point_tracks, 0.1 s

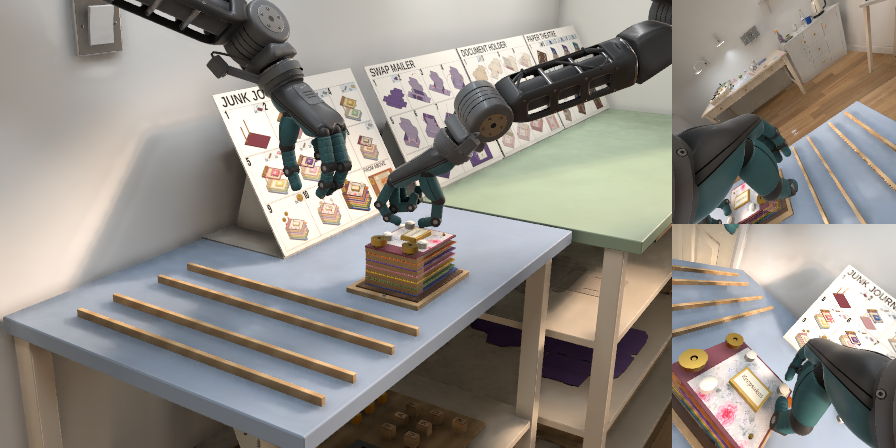R 118 6 1323, -1 95 30, -94 -12 33, 15, tips 17 25 107, 17 67 108, 6 44 68, -10 41 60. L -35 -55 1123, 0 95 31, -82 -18 54, 33, tips 15 -23 124, 24 -71 125, 6 -71 125, -10 -40 66. Base. Camera 496, 0 -95 -32
0: (411.2, 154.4, 1.287)
1: (418.8, 228.3, 1.317)
2: (397.8, 225.7, 1.329)
3: (0.017, 0.025, 0.107)
4: (0.017, 0.067, 0.108)
5: (0.006, 0.044, 0.068)
6: (-0.010, 0.041, 0.060)
10: (309.2, 95.8, 1.086)
11: (294.3, 180.1, 1.137)
12: (325.3, 186.2, 1.109)
13: (0.015, -0.023, 0.124)
14: (0.024, -0.071, 0.125)
15: (0.006, -0.071, 0.125)
16: (-0.010, -0.040, 0.066)
base: (0.000, 0.000, 0.000)

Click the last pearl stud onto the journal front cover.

0: (411.2, 154.5, 1.286)
1: (418.6, 228.4, 1.317)
2: (398.1, 225.9, 1.328)
3: (0.017, 0.026, 0.106)
5: (0.006, 0.044, 0.073)
6: (-0.010, 0.040, 0.065)
10: (309.2, 95.8, 1.086)
11: (294.3, 180.2, 1.137)
12: (325.3, 186.2, 1.109)
13: (0.016, -0.023, 0.124)
